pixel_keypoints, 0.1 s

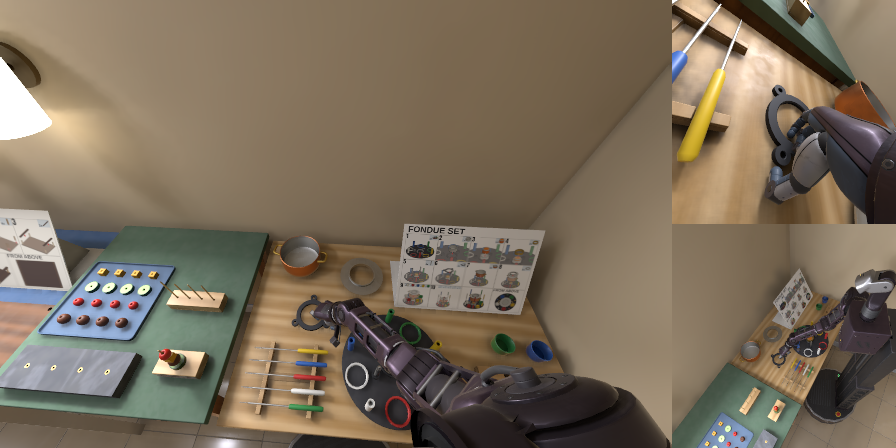R -36 332 818, 6 70 71, -84 -36 42, 29, tips 13 10 91, 13 67 91, 5 37 63, -8 34 56, -18 33 50. Base. Head -17 47. Camera 824, 0 -68 -73

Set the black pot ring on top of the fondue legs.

R485623501496655498481641503t501501500i500501501m500500500r500500500l500500500 B500500500
